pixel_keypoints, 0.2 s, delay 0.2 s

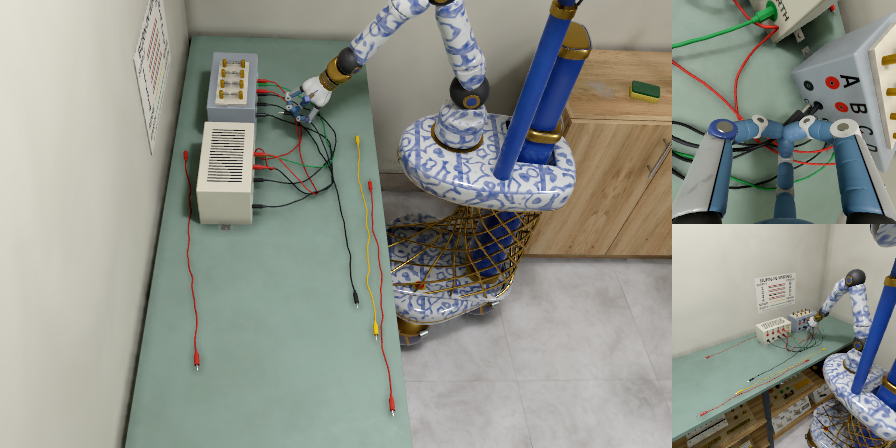R -127 -329 1977, -67 49 56, -39 -87 29, 1, tips 0 -9 133, 6 3 130, -7 7 134. Base. Camera 1397, 7 -65 -76

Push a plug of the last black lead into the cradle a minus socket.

R468310519444348518442344517t500506496i498499498m509493493 B500500500
